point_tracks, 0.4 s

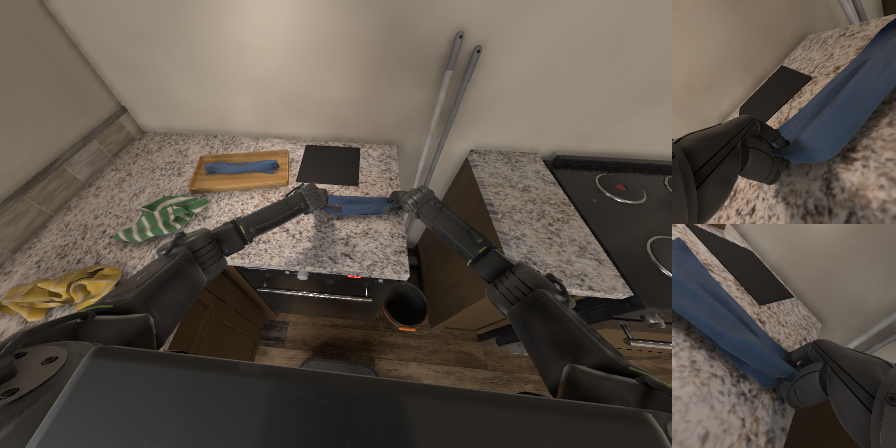R 202 -48 791, 0 52 85, -5 -85 52, 0, tips 16 43 99, 25 49 105, 3 49 104, -10 44 102, -23 46 92. L -47 -56 798, 1 52 85, -10 85 -52, 0, tips 12 -43 99, 21 -49 105, 1 -51 105, -11 -44 102, -23 -46 91. Base. Head 6 54. Camera 1542, 0 -58 -81
0: (400.7, 187.2, 0.689)
1: (392.7, 211.8, 0.786)
2: (391.7, 207.2, 0.797)
3: (0.016, 0.043, 0.099)
4: (0.025, 0.049, 0.105)
5: (0.003, 0.049, 0.104)
6: (-0.010, 0.044, 0.102)
7: (-0.023, 0.046, 0.092)
10: (319.6, 184.8, 0.695)
11: (321.5, 209.5, 0.793)
12: (322.2, 204.9, 0.803)
13: (0.012, -0.043, 0.099)
14: (0.021, -0.049, 0.105)
15: (0.001, -0.051, 0.105)
16: (-0.011, -0.044, 0.102)
17: (-0.023, -0.046, 0.091)
base: (0.000, 0.000, 0.000)
head: (0.100, 0.948)

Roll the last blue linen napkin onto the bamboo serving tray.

0: (400.6, 187.6, 0.692)
1: (392.7, 212.3, 0.788)
2: (391.7, 207.7, 0.799)
3: (0.017, 0.062, 0.087)
4: (0.016, 0.032, 0.097)
5: (0.004, 0.042, 0.101)
10: (319.3, 185.3, 0.699)
11: (321.1, 210.0, 0.796)
12: (321.9, 205.5, 0.806)
13: (0.017, -0.063, 0.087)
14: (0.017, -0.029, 0.097)
15: (0.004, -0.040, 0.100)
16: (-0.011, -0.043, 0.102)
